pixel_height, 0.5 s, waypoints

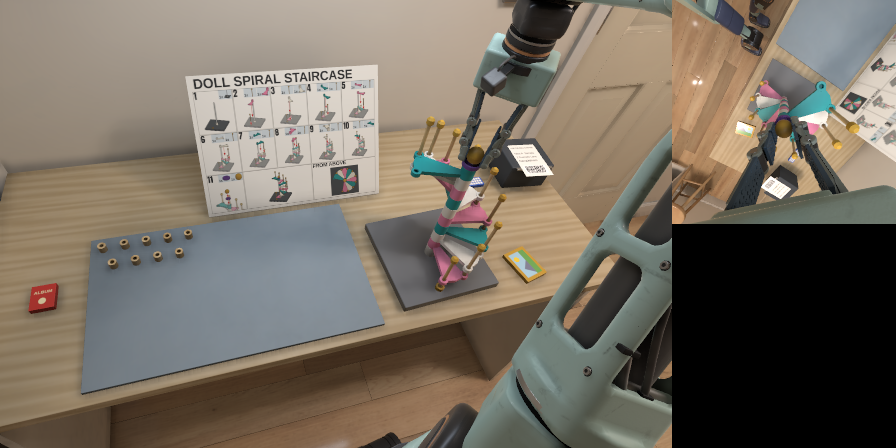R 287 458 555, 0 100 0, -90 0 44, 25. Base. Camera 770, 8 77 63, 99 -10 0

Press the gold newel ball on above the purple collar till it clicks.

R477150313500500500490 B500500500
